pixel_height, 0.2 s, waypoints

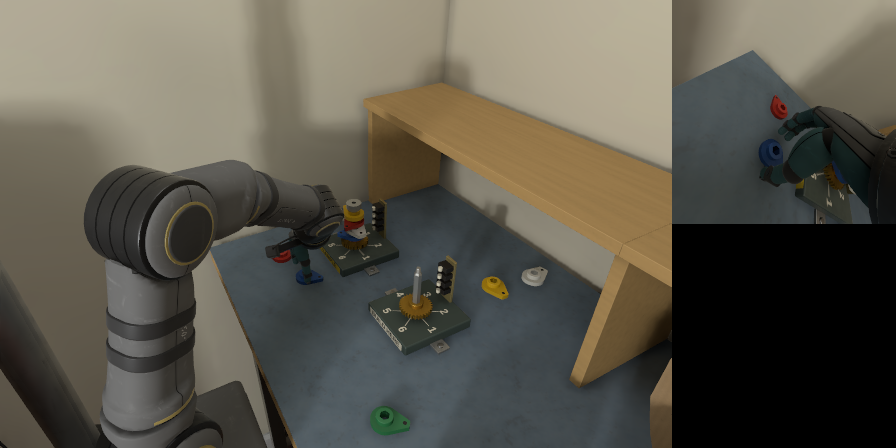R -87 549 679, 0 100 0, -31 0 95, 51, tips 12 8 104, 20 71 106, 6 71 105. Base. Camera 584, -2 55 83, 100 4 0

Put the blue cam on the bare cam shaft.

R303268027501502501501t500500500i500499500m500500500 B500500500
